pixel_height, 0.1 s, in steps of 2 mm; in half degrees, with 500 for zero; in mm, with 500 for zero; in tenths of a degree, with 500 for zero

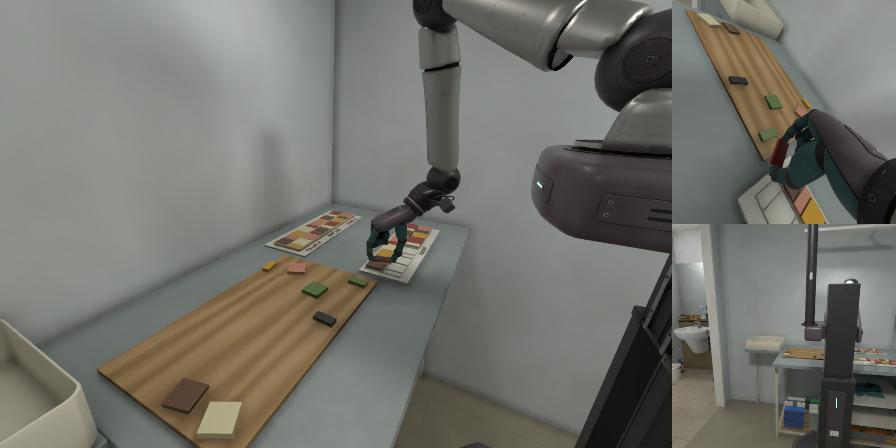R 123 332 672, -11 99 -2, -99 -11 -9, 26, tips 15 18 124, 15 74 125, 6 45 63, -10 42 56, -22 42 51. Base. Camera 1212, 1 35 94, 100 -2 0

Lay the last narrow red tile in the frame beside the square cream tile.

R391249438501523502485t501512498i502488498m500500501r500500500l501499501 B500500500
